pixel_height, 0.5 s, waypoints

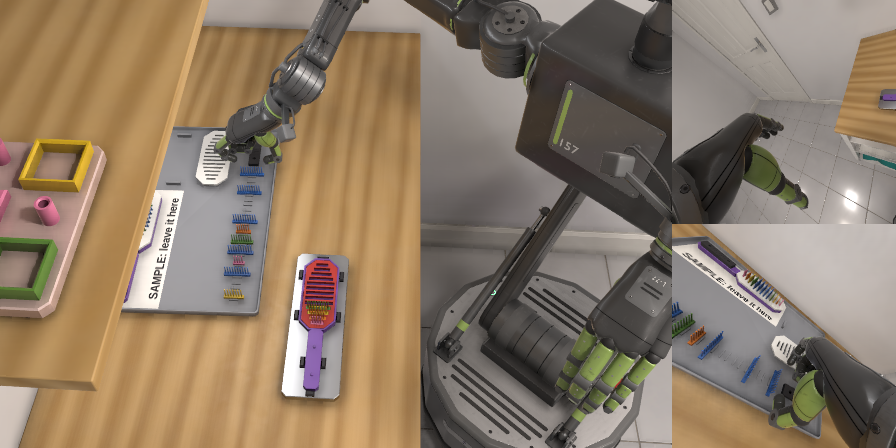R -173 1051 965, 0 100 0, -100 0 6, 30, tips 16 15 107, 16 78 108, 6 43 74, -10 41 66, -22 39 59. L 278 735 394, 0 100 0, 70 0 71, 96, tips 15 12 123, 21 -106 124, 4 -106 125, -13 -107 122, -28 -104 102. Base. Camera 1087, -1 79 61, 100 1 0

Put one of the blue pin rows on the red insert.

R251171013500498500501t499500500i500500500m500500500r500500500l500500500 L598351352500500500500 B500500500
